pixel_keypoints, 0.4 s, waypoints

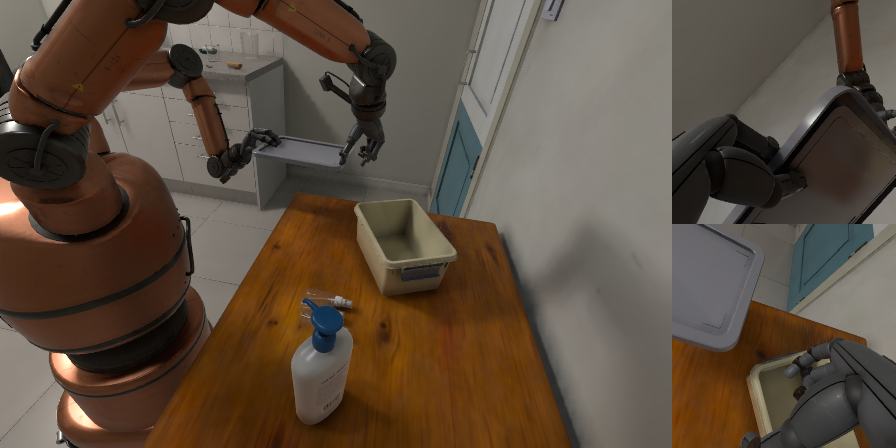R 38 -132 699, -40 83 38, 62 -6 78, 41, tips 13 1 102, 12 72 98, 5 37 63, -8 34 56. L -167 -212 874, 95 23 -23, -6 81 59, 0, tips 13 -33 104, 18 -43 106, 3 -43 104, -10 -42 102. Camera 537, 6 -81 -59

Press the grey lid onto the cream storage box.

R507308503487393530498390510t500514488i501492493m500500500r500500500 L399371500438387500438377500t501474486i498520490m501504498r500503498
